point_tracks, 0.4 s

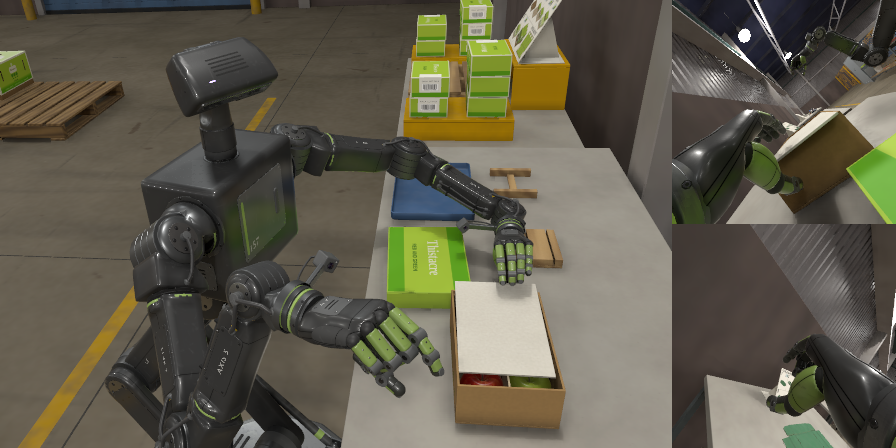R 88 173 702, 65 75 -8, 48 -49 -72, 38, tips 15 10 125, 15 83 125, 6 44 75, -10 40 66, -21 39 59. L 343 124 1251, -7 92 -37, 23 38 90, 73, tips 15 -2 125, 21 -91 125, 3 -91 125, -12 -91 122, -28 -93 108. Base. Camera 1693, -5 -86 -50
0: (343.6, 294.4, 0.711)
1: (398.4, 382.7, 0.723)
2: (427.9, 366.6, 0.681)
3: (0.015, 0.010, 0.125)
4: (0.015, 0.083, 0.125)
5: (0.006, 0.044, 0.075)
6: (-0.010, 0.040, 0.066)
7: (-0.021, 0.039, 0.059)
10: (502.4, 229.4, 1.296)
11: (504.0, 291.0, 1.292)
12: (505.0, 277.6, 1.209)
13: (0.015, -0.002, 0.125)
14: (0.021, -0.091, 0.125)
15: (0.003, -0.091, 0.125)
16: (-0.012, -0.091, 0.122)
17: (-0.028, -0.093, 0.108)
base: (0.000, 0.000, 0.000)

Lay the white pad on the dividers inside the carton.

0: (343.6, 294.5, 0.711)
1: (398.5, 382.8, 0.723)
2: (427.8, 366.9, 0.681)
4: (0.015, 0.083, 0.126)
10: (502.5, 227.6, 1.289)
11: (502.6, 288.9, 1.296)
12: (505.5, 279.0, 1.209)
13: (0.015, -0.003, 0.125)
15: (0.004, -0.090, 0.125)
